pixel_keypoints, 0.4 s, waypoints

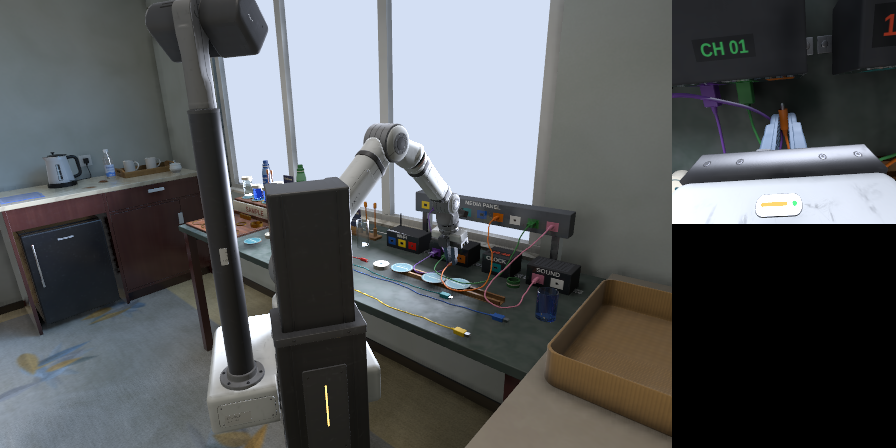R 403 127 1431, 20 88 43, 70 18 -69, 11. Base. Camera 615, -6 -95 -30

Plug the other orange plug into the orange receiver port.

R613507507614550504619552510 B500500500
